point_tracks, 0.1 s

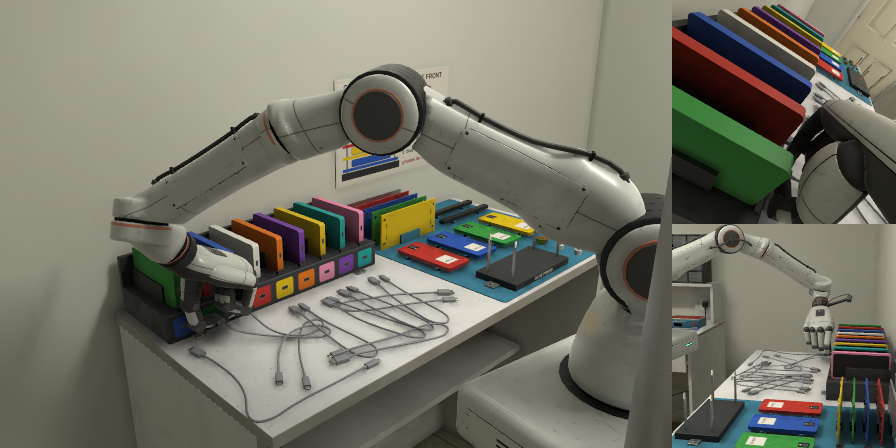R -210 183 1150, -3 90 44, 75 -27 60, 2, tips 24 49 154, 26 80 157, 9 64 89, -15 61 80, -31 60 72. Base. Camera 572, -2 -94 -34
0: (215.7, 266.3, 1.098)
1: (214.2, 325.8, 1.144)
2: (224.5, 321.4, 1.157)
3: (0.024, 0.049, 0.154)
4: (0.026, 0.080, 0.157)
5: (0.009, 0.064, 0.089)
6: (-0.015, 0.061, 0.080)
7: (-0.031, 0.060, 0.072)
base: (0.000, 0.000, 0.000)

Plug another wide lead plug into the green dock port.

0: (214.4, 265.6, 1.100)
1: (213.4, 324.9, 1.147)
2: (222.8, 320.9, 1.159)
3: (0.027, 0.062, 0.150)
4: (0.029, 0.065, 0.148)
6: (-0.014, 0.061, 0.080)
7: (-0.030, 0.059, 0.072)
